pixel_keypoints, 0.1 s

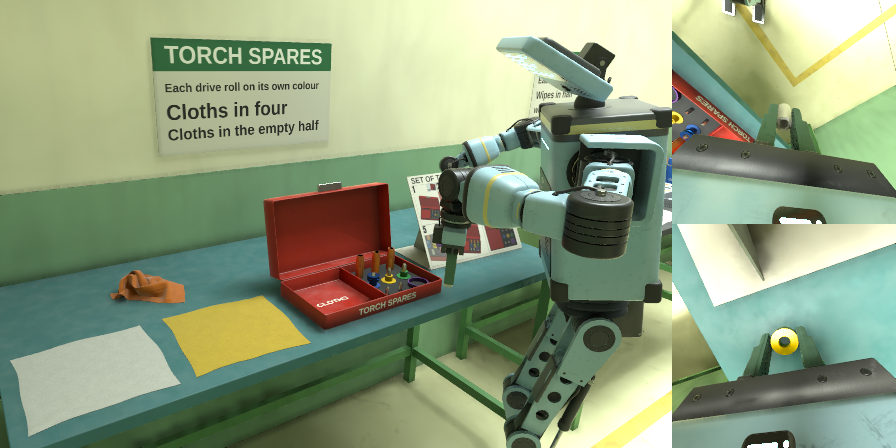R 436 -14 2023, 7 99 10, -89 11 -44, 35. L 250 115 1176, -4 95 32, -25 30 -92, 18. Base. Camera 665, 4 -95 -32

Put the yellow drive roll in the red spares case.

R612434496616481492612481500 L618500500611581502612573497 B500500500
